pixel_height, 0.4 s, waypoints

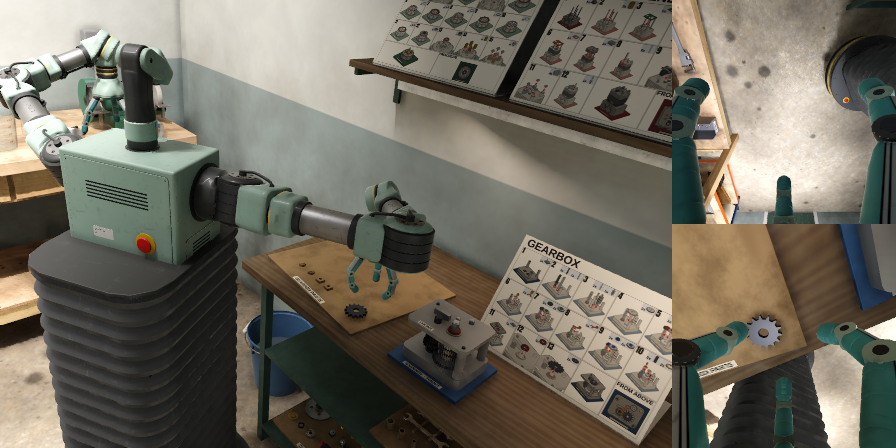R 155 724 1132, 0 100 0, -27 0 -96, 73, tips 0 -47 147, 38 22 147, -38 22 147. L -655 522 1629, 0 100 0, 95 0 -32, 142, tips 0 82 147, 71 -41 147, -71 -41 147. Base. Camera 842, 4 44 90, 100 -9 0

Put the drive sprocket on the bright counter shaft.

R357295070501500500496t500504499i499500500m501500500 L111124320 B500500500
